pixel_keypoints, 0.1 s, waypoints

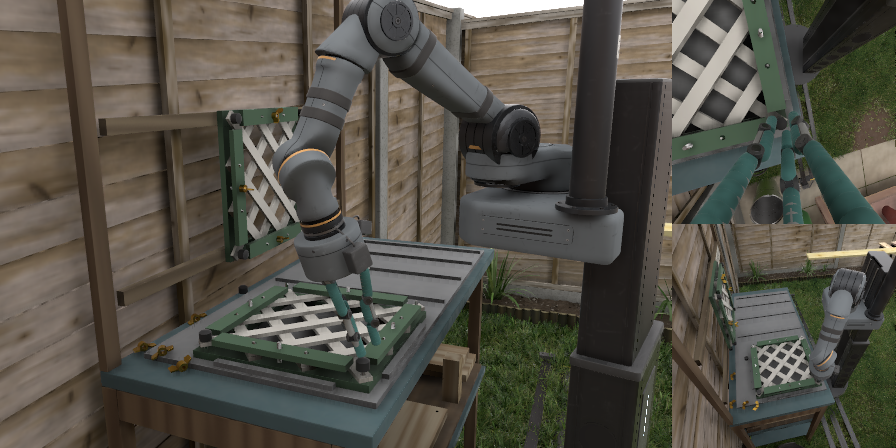R 43 186 910, 30 89 34, 94 -33 4, 23. Base. Camera 476, -1 -97 -22

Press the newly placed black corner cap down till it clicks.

R512572504514677501538671498 B499500500
